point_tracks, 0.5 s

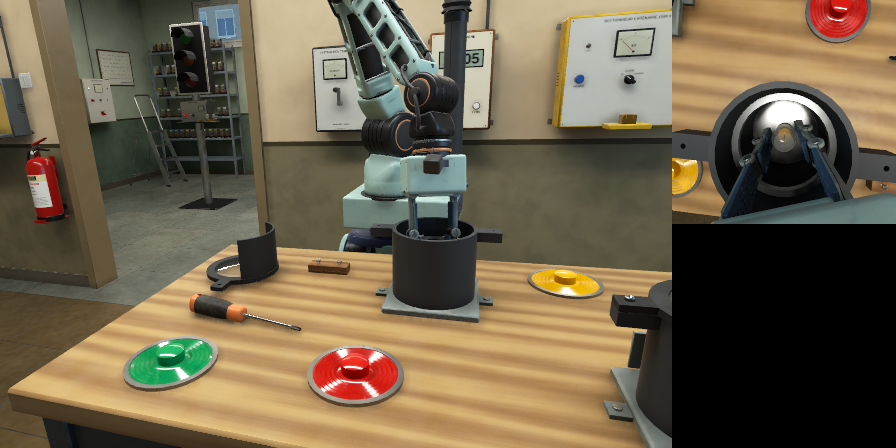R 163 71 734, 3 100 8, -100 4 -6, 39. Camera 341, -4 -96 -28
0: (431.6, 193.4, 0.724)
1: (450.1, 264.7, 0.736)
2: (415.1, 266.3, 0.732)

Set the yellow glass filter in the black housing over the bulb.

0: (431.6, 179.1, 0.718)
1: (452.5, 251.1, 0.729)
2: (412.8, 252.9, 0.725)
